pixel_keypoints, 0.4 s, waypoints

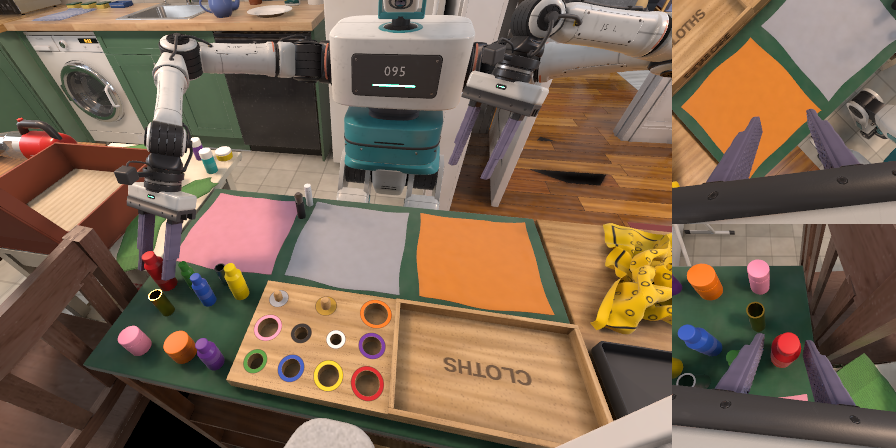R -367 91 633, -20 96 21, -92 -25 31, 54. L 277 -120 637, -20 84 50, -68 -49 55, 62. Base. Camera 553, -5 -71 -70

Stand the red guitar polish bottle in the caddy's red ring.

R326480500332571504311559496 B500500500
